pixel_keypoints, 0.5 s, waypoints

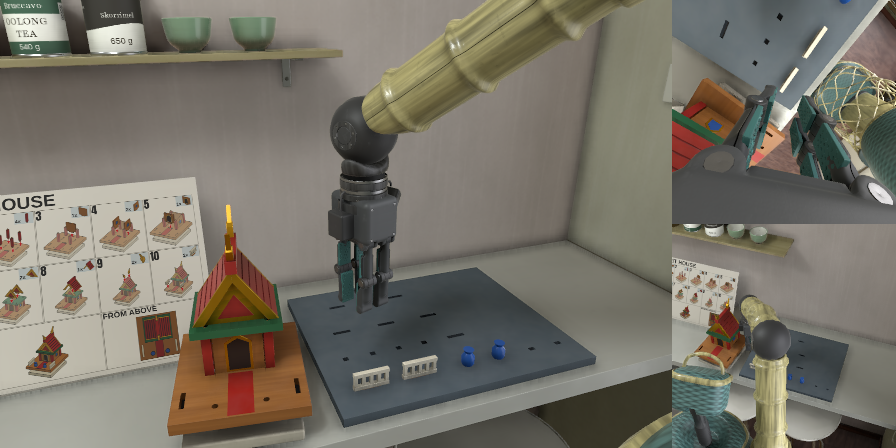R 39 96 719, 2 93 36, 59 28 -76, 29. Camera 535, -2 -93 -36

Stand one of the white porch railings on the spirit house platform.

R535593560530685559542712553
